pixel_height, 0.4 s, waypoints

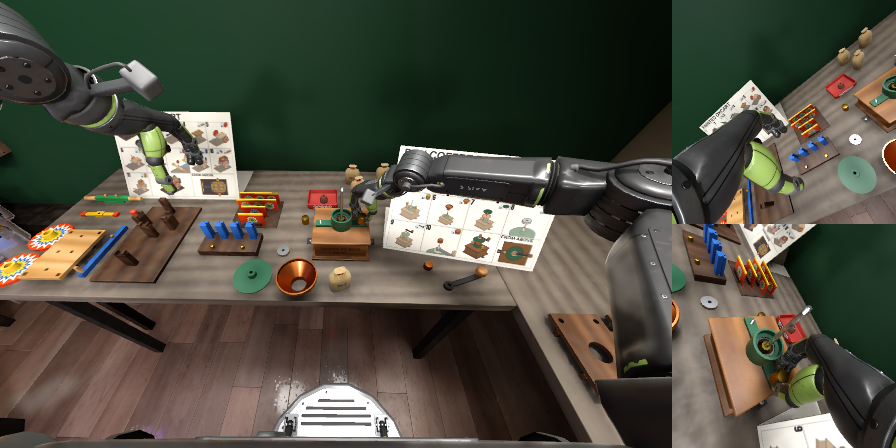R 75 443 448, 0 100 0, -62 0 78, 16, tips 16 31 124, 24 62 125, 7 63 125, -10 43 56, -22 42 51. L -285 236 357, 0 100 0, -2 0 -100, 75, tips 15 -2 125, 24 -92 125, 7 -92 126, -10 -40 66, -21 -39 60. Base. Head 0 47. Camera 559, 0 73 69, 100 0 0

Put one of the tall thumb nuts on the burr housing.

R362215116500548500485t501517495i499494498m499491496r500500500l501500500 L182170323500500500501t500500500m500499500r500500500l500500500 B500500500
